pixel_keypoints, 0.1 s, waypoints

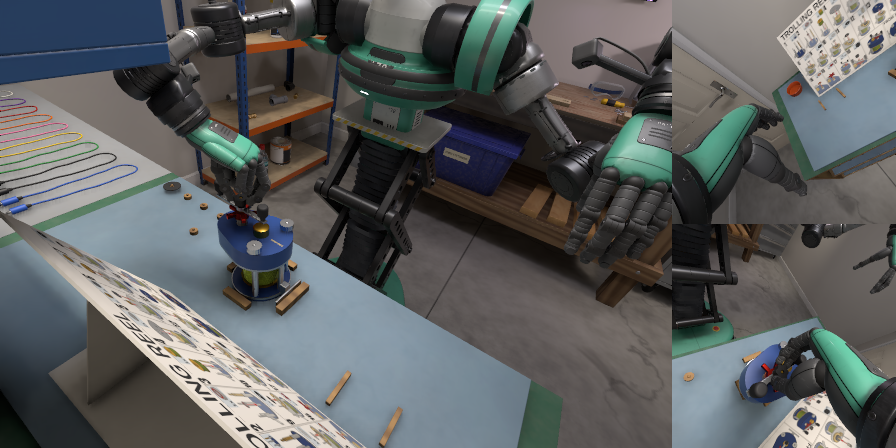R -163 -50 585, -9 79 61, 100 7 6, 18, tips 17 30 125, 23 62 125, 7 64 125, -10 41 58, -22 40 52. L 307 0 425, -12 79 60, 56 -45 70, 96, tips 15 12 123, 21 -106 124, 4 -106 125, -13 -107 122, -28 -104 102. Base. Camera 525, 12 -79 -60

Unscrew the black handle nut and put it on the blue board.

R400352494394448502417457487t499500499i500504500m500502500r500500499l500500500 L808363500 B500500500
